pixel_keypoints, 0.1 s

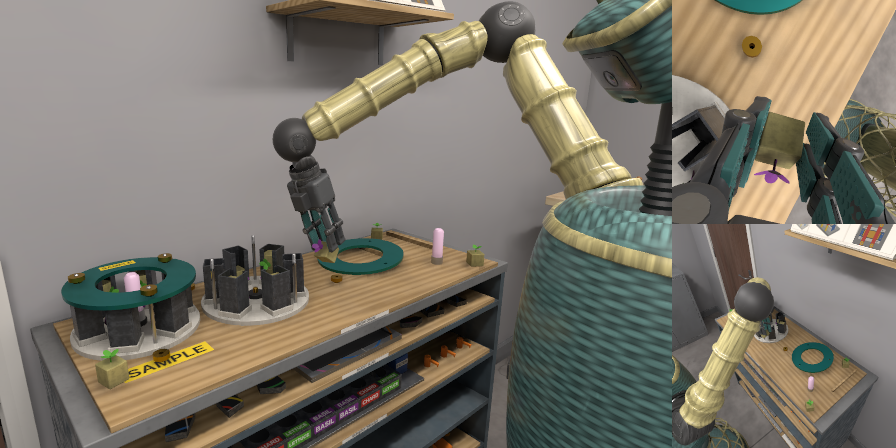R -20 33 1033, 27 87 41, 78 5 -62, 35. Base. Camera 1362, 0 -96 -28

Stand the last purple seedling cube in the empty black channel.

R455444491475509496488512492 B500500500
